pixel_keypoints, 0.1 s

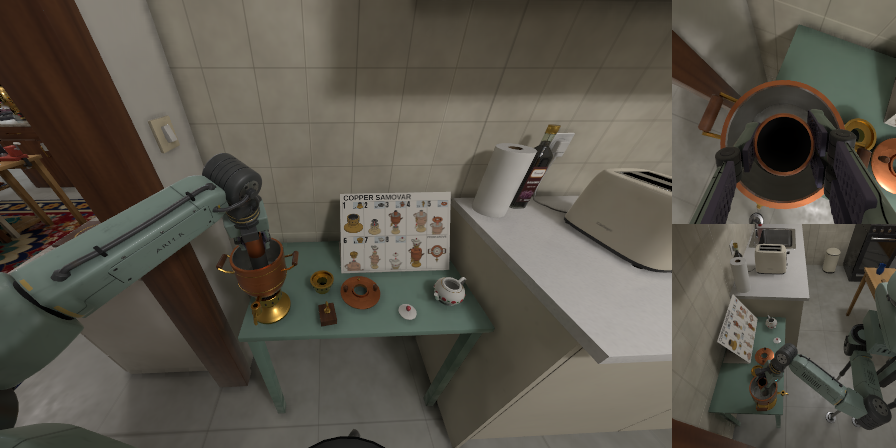R -214 47 584, -17 49 86, 92 -23 32, 43. Base. Camera 647, 0 -82 -57

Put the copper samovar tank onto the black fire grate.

R410492499409530504427524494 B500500500
